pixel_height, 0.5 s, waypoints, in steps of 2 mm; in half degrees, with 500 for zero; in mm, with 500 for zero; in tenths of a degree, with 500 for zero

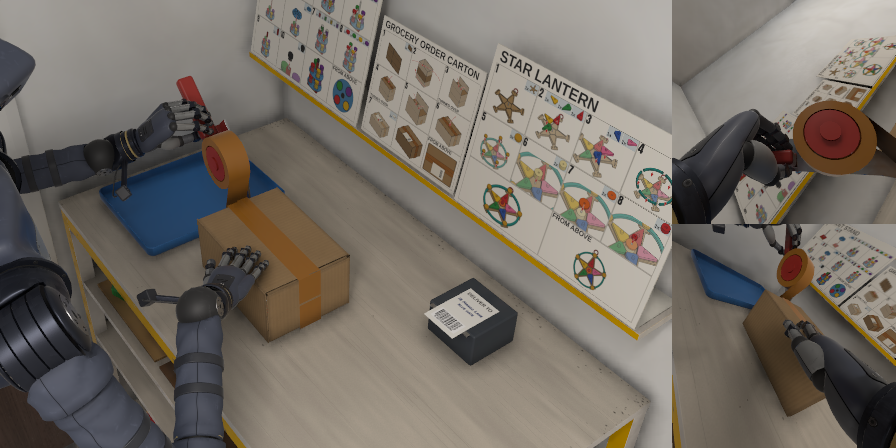R -190 1099 1144, 8 94 34, 19 -34 92, 31, tips 56 104 74, 27 145 93, 4 155 100, -18 146 96, -40 123 85. L -256 937 1480, 90 22 39, -34 90 29, 16, tips 5 -23 124, 21 -52 122, 4 -58 124, -12 -63 121, -25 -66 110. Base. Camera 1993, 0 62 78, 100 0 0

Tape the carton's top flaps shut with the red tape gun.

R229306445496499502485t500500500i500499504m501491510r501497504l500499500 L209130532515501509485t514457483i499509496m500506497r500506498l496508499 B500500500
